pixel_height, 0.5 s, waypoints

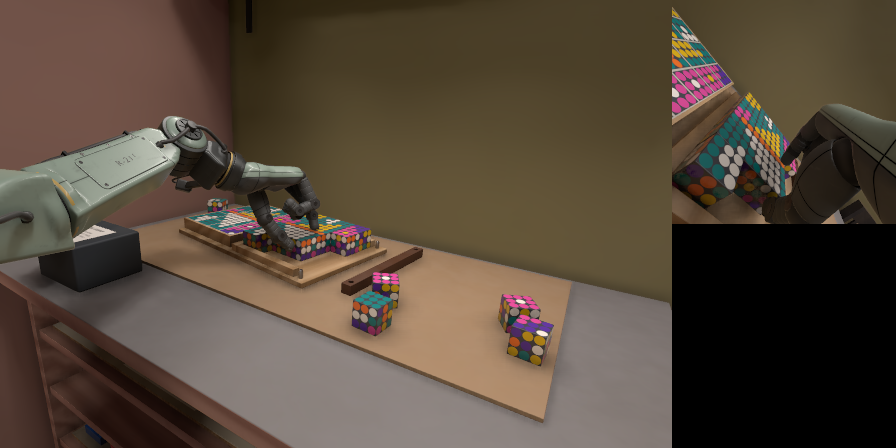R -58 228 716, 49 87 4, 61 -38 69, 30, tips 19 22 149, 19 90 150, 8 52 89, -13 48 79. Base. Camera 296, 1 28 96, 100 -4 0

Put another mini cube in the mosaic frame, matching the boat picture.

R304219096488497517501t500500500i500499500m500500500r500500499 B500500500
